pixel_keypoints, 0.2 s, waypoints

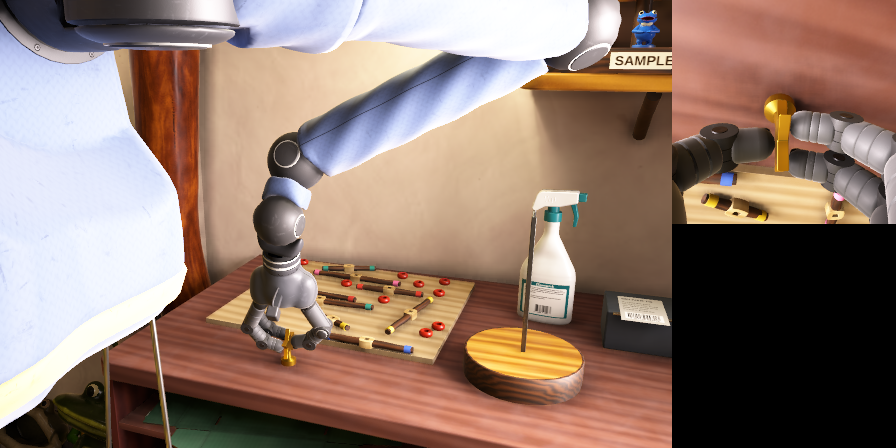R -85 211 1084, 0 82 57, -98 -11 17, 9, tips 0 -18 158, 15 13 160, -15 13 160. Base. Camera 524, 0 -96 -27

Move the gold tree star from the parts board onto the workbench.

R448593501466674499438667503t500489501i500513500m500513500 B500500500
